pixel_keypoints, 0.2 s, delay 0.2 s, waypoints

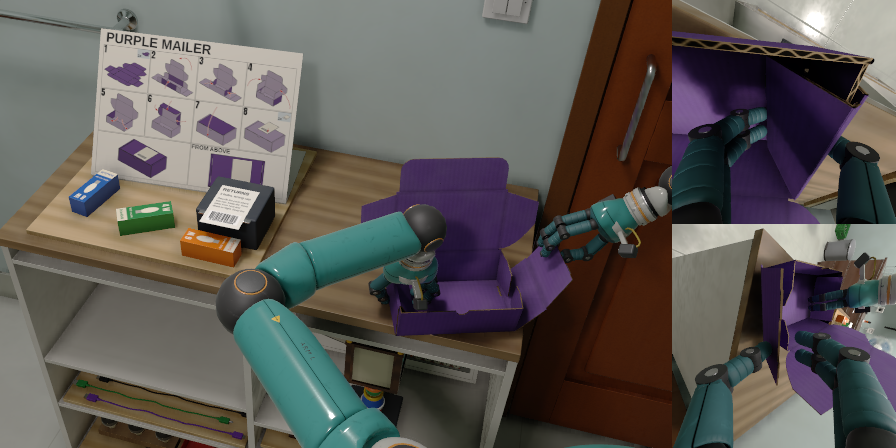R 376 47 1334, -78 47 42, -62 -48 -62, 25, tips 0 -22 145, 12 20 146, -12 20 146. L 116 130 1365, -7 53 85, -99 6 -11, 37, tips 0 29 145, 12 -25 145, -12 -27 147. Base. Camera 995, 4 -76 -64

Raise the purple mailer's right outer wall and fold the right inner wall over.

R752476489692533488682517490t500501501i500500501m500500501 L573563503546612503581608503t500499500i500496502m500500500 B500500500
